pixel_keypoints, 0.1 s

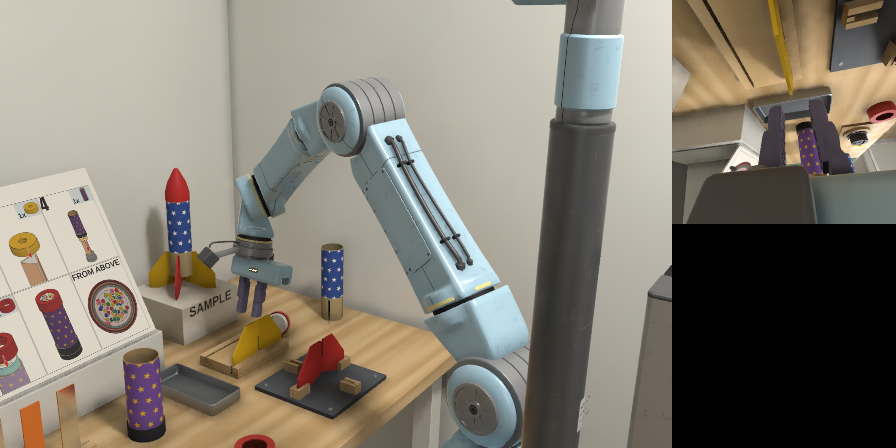R -158 142 1344, -15 98 9, 82 18 -54, 22. Camera 660, 1 -95 -30

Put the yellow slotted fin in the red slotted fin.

R419525502
